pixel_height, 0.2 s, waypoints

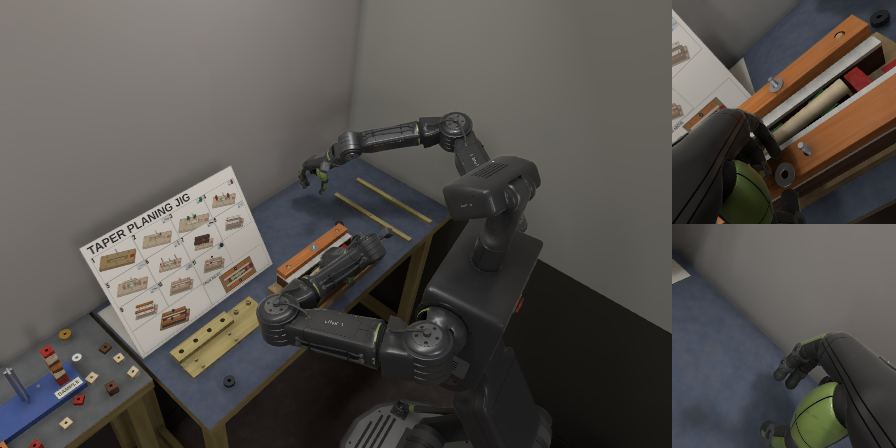R 6 1067 1296, 0 100 0, -85 0 53, 41, tips 15 19 124, 24 75 125, 6 74 126, -10 40 66, -21 39 59. L 84 1124 979, 2 100 -2, 75 -3 -66, 20, tips 17 -22 106, 17 -72 107, 6 -44 74, -10 -40 66, -22 -39 60. Base. Camera 1204, 5 68 73, 100 -7 0

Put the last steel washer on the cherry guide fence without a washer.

R313186137500500500501t500500500i499500500m500501500r500500500l500500500 L336276080500500500498t500497500i500503500m500500499r500500499l500500500 B500500500
